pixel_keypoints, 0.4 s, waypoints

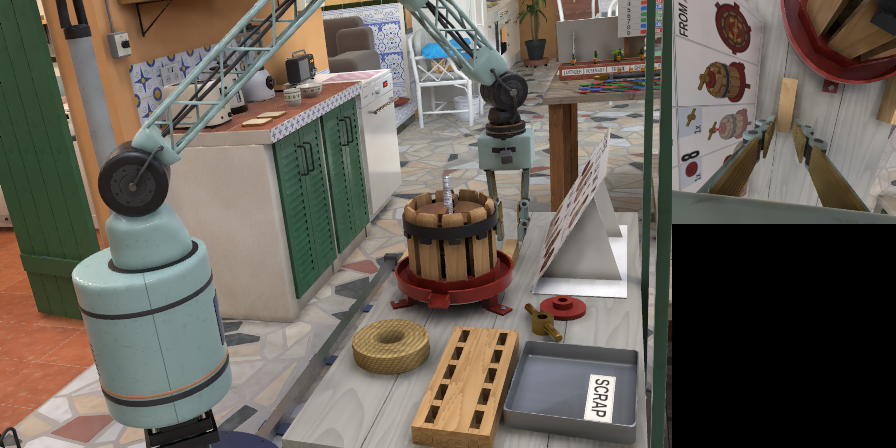R 421 14 1676, 13 93 33, -92 -1 38, 35. Base. Camera 690, -13 -94 -33

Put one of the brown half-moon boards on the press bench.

R652359441666436443645436442
